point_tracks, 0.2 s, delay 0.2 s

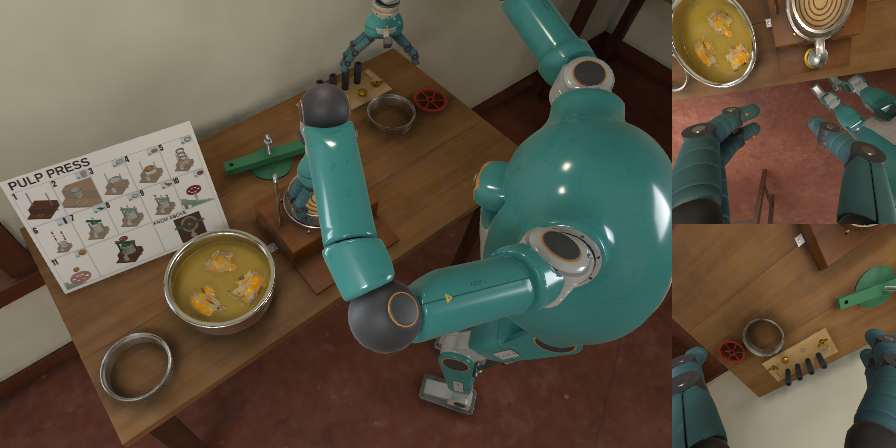R 109 -398 1242, -2 56 83, -99 8 -8, 126, tips 0 -91 135, 12 90 137, -12 90 137. L -22 -32 899, -3 56 83, 90 -35 26, 54, tips 0 36 146, 12 -35 147, -12 -35 147. Base. Camera 1104, 2 -56 -83
0: (383.3, 21.1, 1.143)
1: (407.1, 62.5, 1.248)
2: (349.6, 65.7, 1.236)
3: (0.000, -0.091, 0.135)
4: (0.012, 0.090, 0.137)
5: (-0.012, 0.090, 0.137)
10: (323.4, 161.5, 0.799)
11: (341.2, 198.4, 0.908)
12: (304.3, 212.0, 0.889)
13: (0.000, 0.036, 0.146)
14: (0.012, -0.035, 0.147)
15: (-0.012, -0.035, 0.147)
base: (0.000, 0.000, 0.000)

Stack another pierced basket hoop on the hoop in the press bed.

0: (392.6, 34.9, 1.250)
1: (414.0, 71.9, 1.355)
2: (361.1, 75.1, 1.344)
3: (0.000, -0.091, 0.136)
10: (323.3, 161.3, 0.799)
11: (341.1, 198.3, 0.908)
12: (304.2, 211.9, 0.889)
13: (0.000, 0.036, 0.145)
